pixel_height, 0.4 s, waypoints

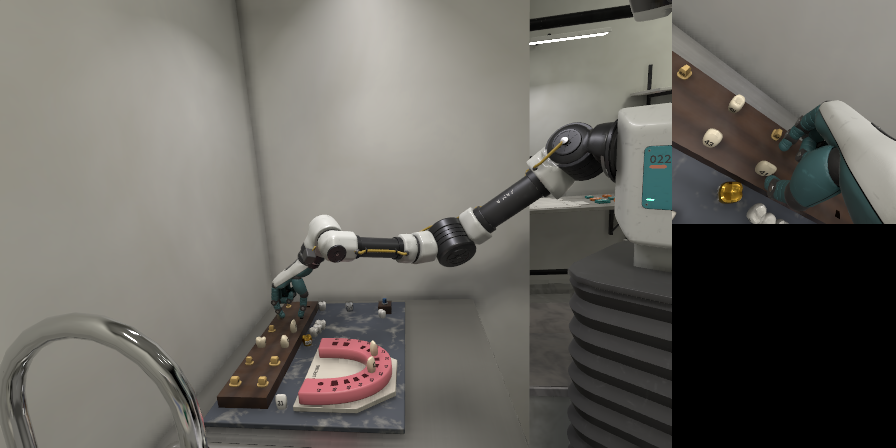R -150 400 940, 0 100 0, -99 0 17, 19, tips 15 23 124, 16 70 125, 7 43 74, -10 40 66, -22 39 60. Base. Camera 486, -2 19 98, 100 9 0

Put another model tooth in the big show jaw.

R291318069500500500492t500504499i500496500m500500500r500500499l500500500 B500500500
